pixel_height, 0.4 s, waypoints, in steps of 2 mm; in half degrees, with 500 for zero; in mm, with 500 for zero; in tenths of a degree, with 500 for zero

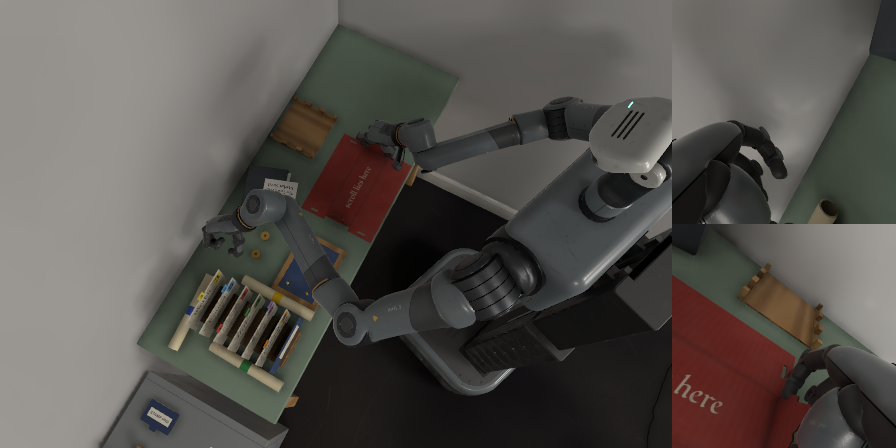R 105 1452 681, 1 100 1, -80 0 60, 30, tips 17 14 110, 27 78 110, 6 44 70, -13 41 63. L -306 1360 359, -20 78 -59, 92 -5 -39, 24, tips 17 -18 107, 26 -74 109, 6 -43 75, -13 -40 67. Base. Camera 2267, -1 95 30, 100 1 0

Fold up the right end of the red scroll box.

R376148407500498500485t501503500i500497499m500500500r500500500 L220249453500500500501t501500501i500500500m500500500r500500500 B500500500
